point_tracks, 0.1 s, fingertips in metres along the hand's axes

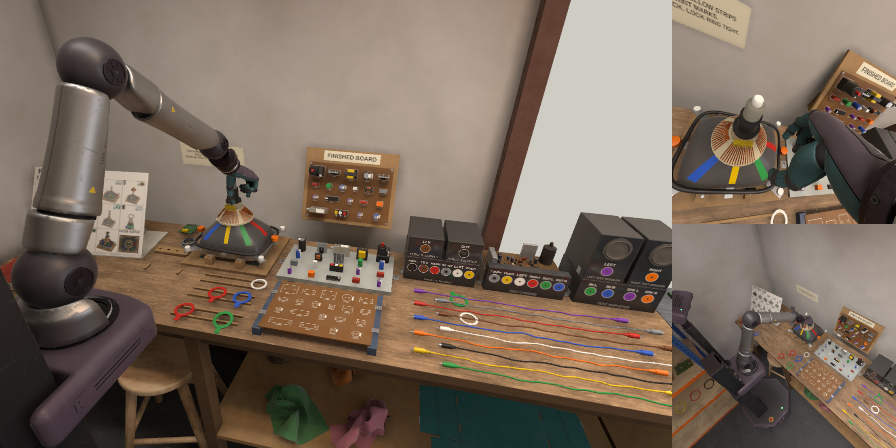R -306 -86 1131, -16 83 53, 55 -37 75, 33, tips 15 15 125, 16 82 126, 6 43 75, -10 41 66, -21 39 60. Base. Camera 708, 3 -89 -46
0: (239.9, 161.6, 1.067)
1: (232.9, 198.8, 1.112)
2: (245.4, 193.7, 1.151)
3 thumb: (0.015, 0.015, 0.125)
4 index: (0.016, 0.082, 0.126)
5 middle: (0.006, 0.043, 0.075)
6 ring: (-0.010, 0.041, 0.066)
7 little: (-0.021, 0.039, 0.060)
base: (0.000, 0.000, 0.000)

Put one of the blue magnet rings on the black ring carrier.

0: (240.0, 185.8, 1.028)
1: (234.5, 220.9, 1.086)
2: (246.7, 217.6, 1.108)
3 thumb: (0.015, 0.023, 0.125)
4 index: (0.016, 0.070, 0.125)
5 middle: (0.006, 0.044, 0.075)
6 ring: (-0.010, 0.040, 0.065)
7 little: (-0.021, 0.040, 0.059)
